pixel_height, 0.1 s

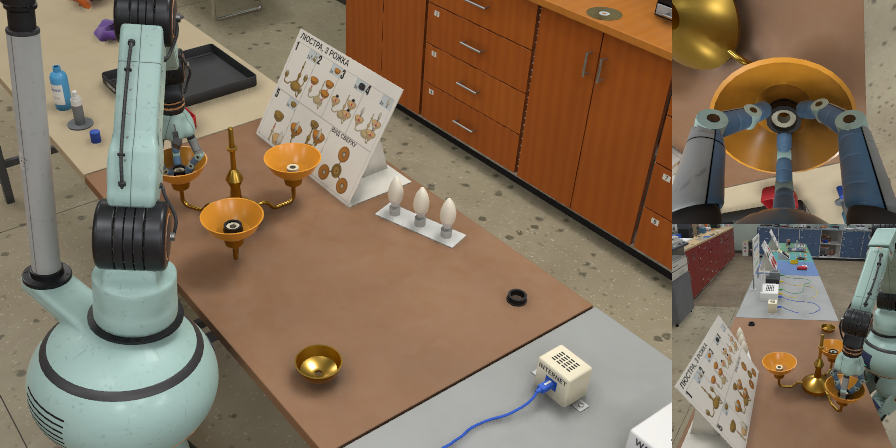R -358 1043 1672, 0 100 0, -96 0 28, 32, tips 0 -24 145, 21 11 146, -21 13 146. Base. Camera 1150, 0 58 81, 100 0 0

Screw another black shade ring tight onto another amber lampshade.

R178167107499550500485t500510496i483492492m515490493 B500500500
